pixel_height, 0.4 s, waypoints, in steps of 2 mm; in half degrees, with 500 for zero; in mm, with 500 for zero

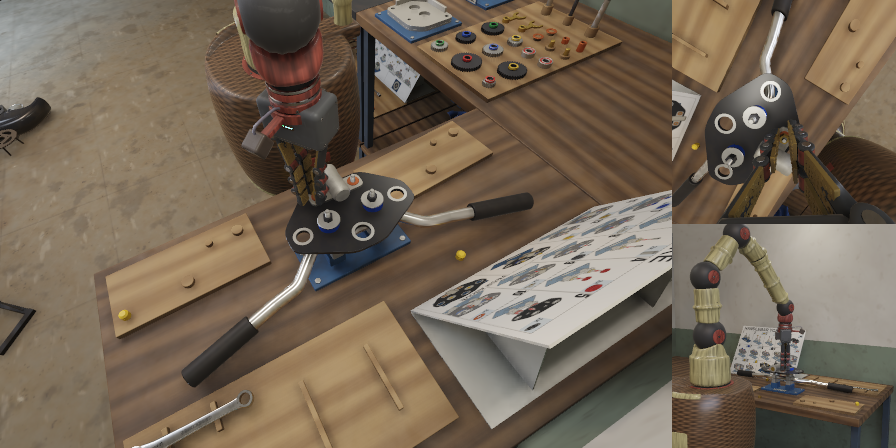R -67 434 372, 0 100 0, -88 0 48, 13. Camera 1422, -6 82 57, 100 7 0

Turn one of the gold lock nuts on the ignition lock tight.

R309188494500586500495
